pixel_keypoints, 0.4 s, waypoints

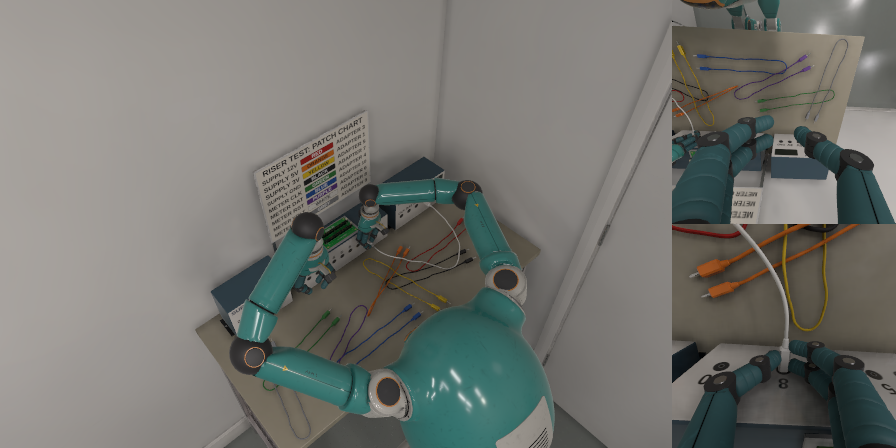R 118 61 1817, 4 64 76, -70 56 -44, 6, tips 0 -11 144, 12 13 146, -12 11 146. L -55 160 1343, 4 65 76, -78 49 -38, 22, tips 0 20 145, 12 -19 147, -12 -19 147. Base. Camera 2305, -8 -67 -74

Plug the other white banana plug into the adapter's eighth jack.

R533490501533521500530524503t500524486i500480491m500479489 L475549501470598500485582503t500499499i500500500m500500500 B500500500
